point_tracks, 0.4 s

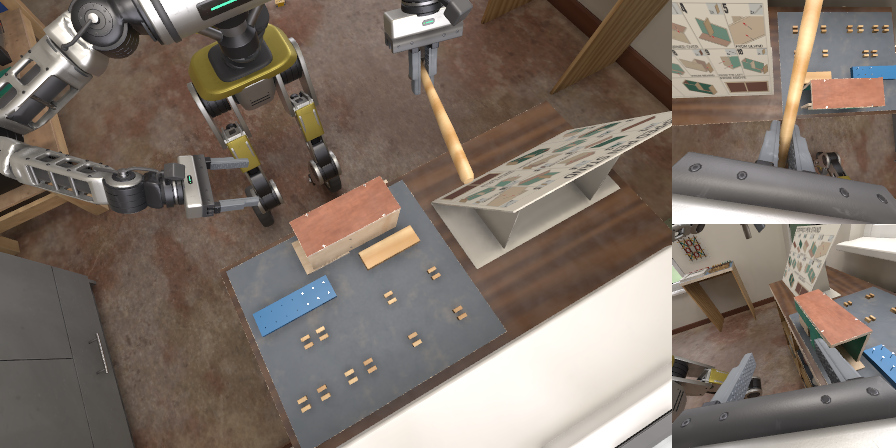R -178 -84 691, 89 -14 43, 31 88 -35, 80. L 151 -244 603, 18 67 72, -97 25 1, 12. Base. Camera 806, -6 -34 -94
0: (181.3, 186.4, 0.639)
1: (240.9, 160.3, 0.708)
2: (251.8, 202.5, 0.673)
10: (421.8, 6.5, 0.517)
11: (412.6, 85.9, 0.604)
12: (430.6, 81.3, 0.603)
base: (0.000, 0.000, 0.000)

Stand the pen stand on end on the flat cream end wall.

0: (186.0, 186.5, 0.643)
1: (245.7, 159.9, 0.709)
2: (255.7, 203.4, 0.677)
10: (422.0, 6.2, 0.517)
11: (416.2, 84.8, 0.603)
12: (427.3, 82.0, 0.603)
